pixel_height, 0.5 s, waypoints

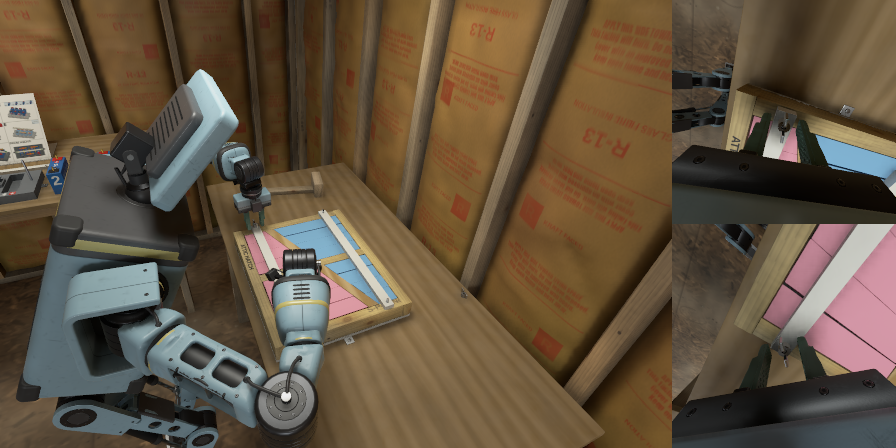R -57 764 604, 0 100 0, 33 0 94, 38. L -246 764 1027, 0 100 1, 86 0 50, 36. Base. Camera 843, 2 59 81, 100 -4 0

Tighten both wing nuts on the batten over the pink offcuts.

R301325079500500500504 L254223079499500500506 B500500500
